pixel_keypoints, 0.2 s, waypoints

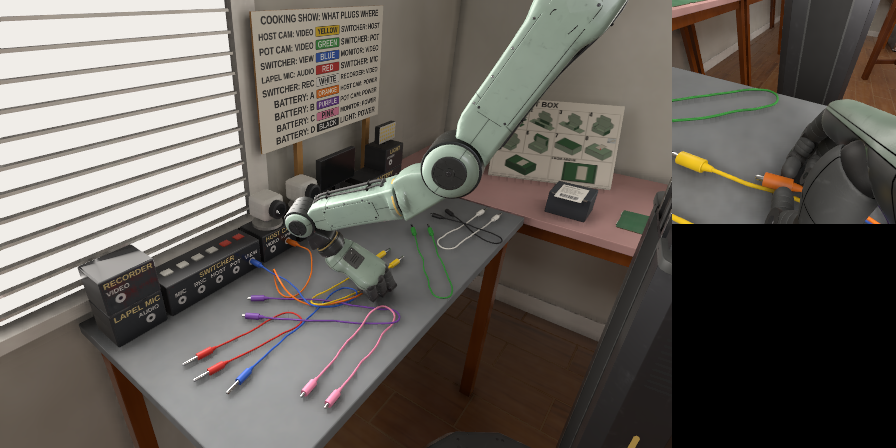R 95 150 1045, 25 59 77, 77 36 -53, 2, tips 22 40 129, 24 71 130, 8 52 90, -14 48 80. Base. Camera 635, 1 -88 -48

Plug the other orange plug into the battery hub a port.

R528553501535589499541592503t500500500i500500500m500500500r500500500 B500500500
